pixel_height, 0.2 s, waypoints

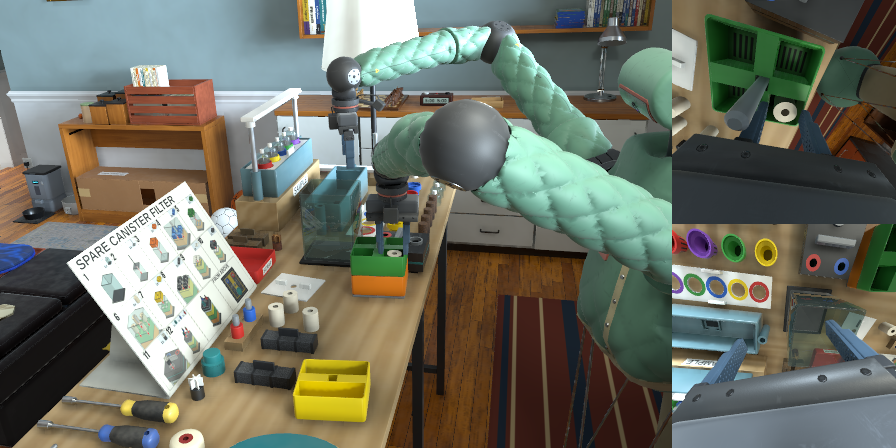R 7 470 1546, 0 100 0, 7 0 -100, 110. L 96 599 1256, 0 100 0, 98 0 -17, 44. Base. Camera 717, -2 39 92, 100 5 0

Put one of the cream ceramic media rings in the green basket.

R347156247500500500500 L392247119500500500501
